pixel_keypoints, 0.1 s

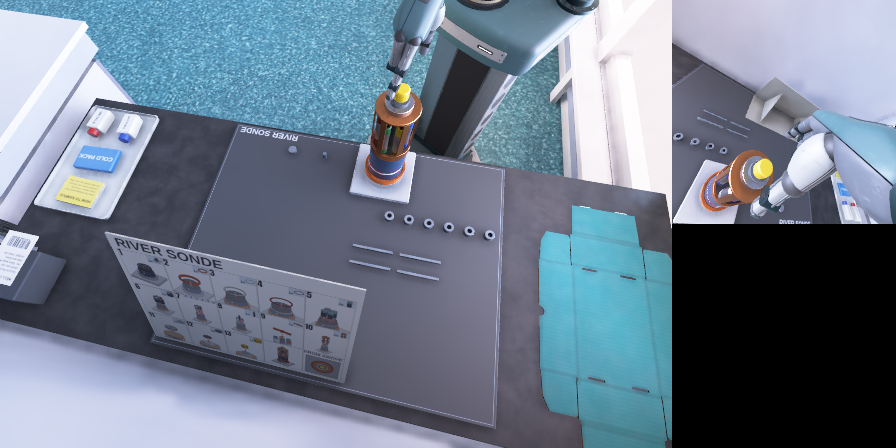R 117 -252 511, 2 36 93, -56 78 -29, 69, tips 15 -10 124, 16 105 124, 6 44 79. Base. Camera 732, -2 -36 -93

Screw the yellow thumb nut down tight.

R588154500584242501556297499t500497499i498502500m500500495 B500500500
